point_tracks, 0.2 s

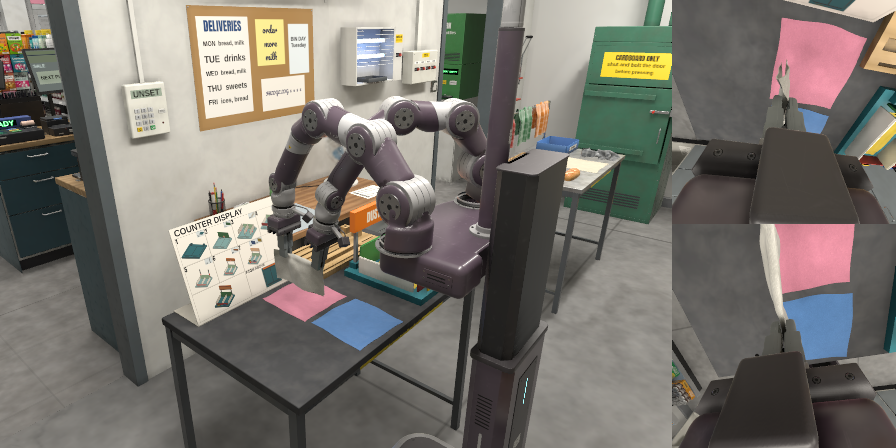R -52 115 1408, -16 84 51, 66 -29 69, 8. L -154 85 1492, 0 92 38, 66 -29 70, 8. Base. Camera 832, -1 -93 -37
0: (323.3, 228.0, 1.346)
1: (313.7, 264.5, 1.398)
2: (320.3, 261.2, 1.418)
10: (283.0, 214.2, 1.446)
11: (287.9, 249.3, 1.501)
12: (281.3, 252.3, 1.482)
base: (0.000, 0.000, 0.000)

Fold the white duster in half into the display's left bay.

0: (323.5, 227.9, 1.347)
1: (314.3, 264.3, 1.399)
2: (320.1, 261.3, 1.416)
10: (283.2, 214.1, 1.446)
11: (287.7, 249.4, 1.500)
12: (281.9, 252.0, 1.483)
base: (-0.024, -0.054, -0.001)
